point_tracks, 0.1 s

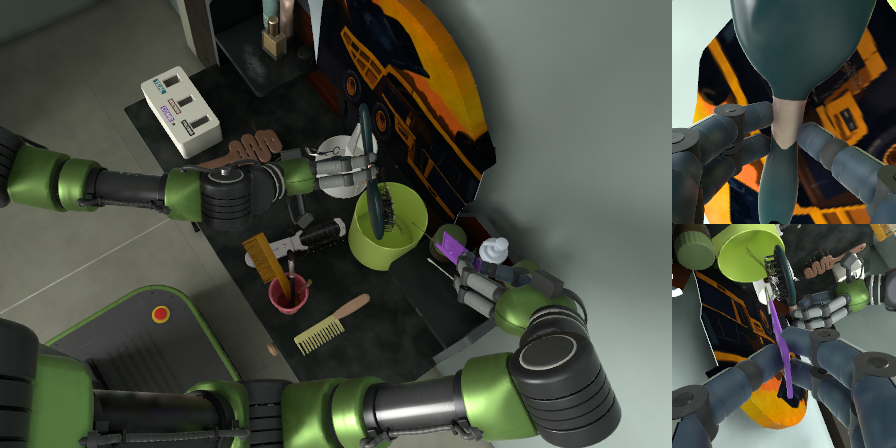R 173 55 693, -40 -36 85, -92 8 -39, 0, tips 0 -7 145, 12 6 147, -12 6 146. L 48 -98 892, 98 -19 11, -16 -28 95, 14, tips 0 17 144, 12 -13 146, -12 -15 146. Base. Camera 1030, 8 -37 -92
0: (540.8, 314.7, 0.592)
1: (479.3, 266.1, 0.697)
2: (466.3, 267.9, 0.689)
3: (0.000, -0.007, 0.145)
4: (0.012, 0.006, 0.147)
5: (-0.012, 0.006, 0.146)
10: (291.7, 175.4, 0.879)
11: (362.7, 160.5, 0.908)
12: (367.1, 164.1, 0.876)
13: (0.000, 0.017, 0.144)
14: (0.012, -0.013, 0.146)
15: (-0.012, -0.015, 0.146)
base: (0.000, 0.000, 0.000)

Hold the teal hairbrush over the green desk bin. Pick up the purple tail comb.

0: (541.8, 315.4, 0.590)
1: (480.0, 266.8, 0.695)
2: (466.9, 268.8, 0.688)
3: (0.000, 0.012, 0.133)
4: (0.012, -0.012, 0.137)
5: (-0.012, -0.012, 0.138)
10: (301.2, 172.0, 0.879)
11: (373.1, 161.5, 0.905)
12: (376.1, 165.0, 0.886)
13: (0.000, -0.004, 0.134)
14: (0.012, 0.003, 0.138)
15: (-0.012, 0.003, 0.139)
